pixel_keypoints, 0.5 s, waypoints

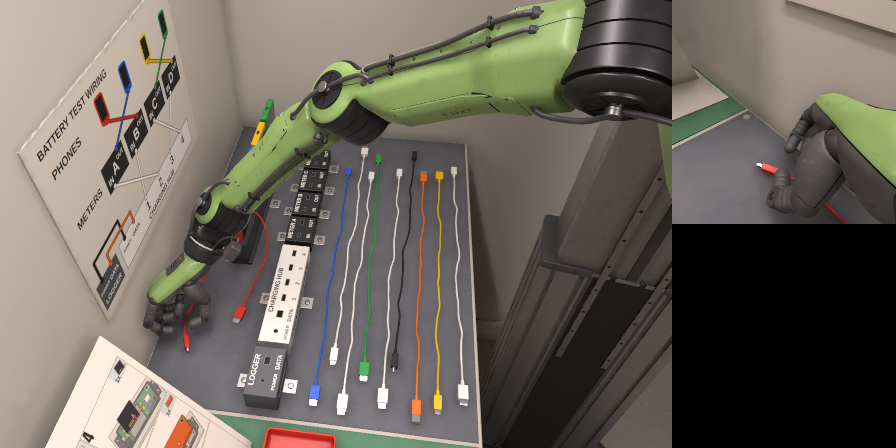R -256 181 930, 9 91 41, -95 20 -23, 11, tips 17 28 106, 18 65 108, 6 43 74, -10 40 66. Base. Camera 824, 0 -69 -73

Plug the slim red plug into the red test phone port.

R330566499354655502332662500t500500500i500500500m500500499r500500500 B500500500
